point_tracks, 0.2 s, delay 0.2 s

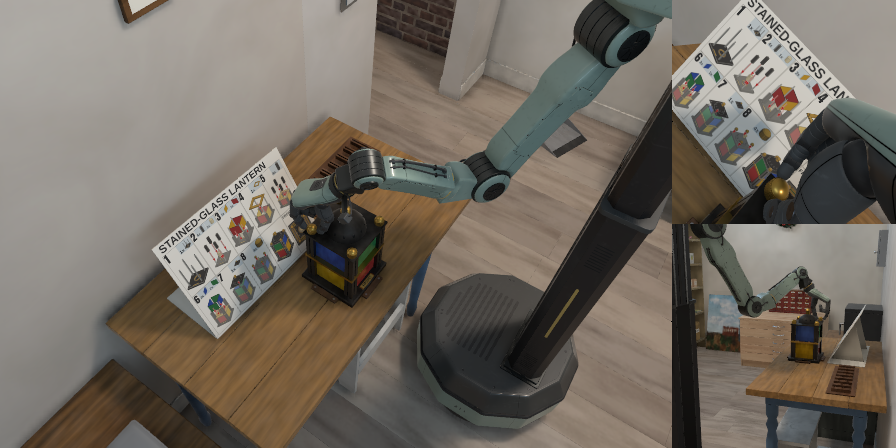R -59 5 1342, 0 61 79, -94 -28 21, 13, tips 18 34 148, 21 78 149, 8 54 83, -13 50 76. Base. Camera 1285, 1 -61 -79
0: (309.1, 193.1, 1.247)
1: (317.0, 227.0, 1.338)
2: (304.6, 223.2, 1.345)
3: (0.018, 0.034, 0.148)
4: (0.021, 0.078, 0.149)
5: (0.008, 0.054, 0.083)
6: (-0.013, 0.050, 0.076)
base: (0.000, 0.000, 0.000)

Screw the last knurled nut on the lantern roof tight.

0: (309.1, 193.1, 1.246)
1: (315.1, 226.5, 1.339)
2: (306.4, 223.8, 1.344)
3: (0.001, 0.041, 0.148)
4: (0.037, 0.071, 0.150)
